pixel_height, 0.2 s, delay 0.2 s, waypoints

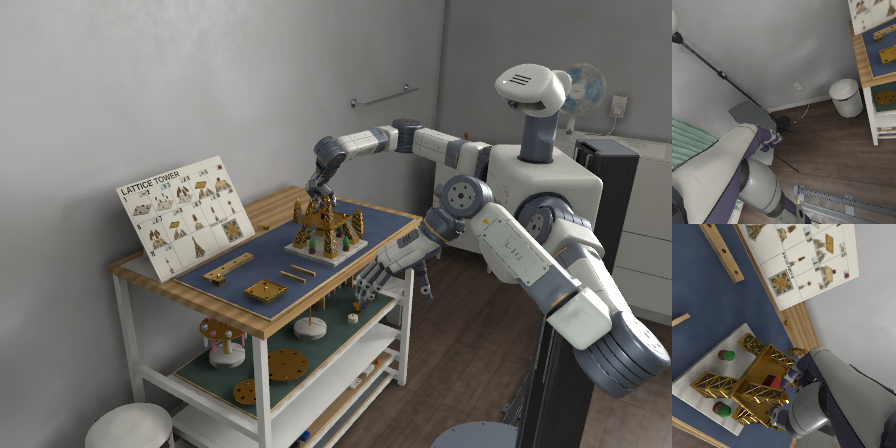R -21 619 1601, 42 85 31, -80 19 56, 17, tips 15 25 124, 15 68 126, 7 44 66, -10 41 59, -22 40 53. L 112 507 850, 0 100 0, 100 0 1, 96, tips 15 12 123, 21 -106 124, 4 -106 125, -13 -107 122, -28 -104 102. Base. Camera 806, 0 40 92, 100 -1 0

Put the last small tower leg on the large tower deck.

R323184243503483498501t500500500i500502500m499500505r500499505l500500504 L395296299 B500500500
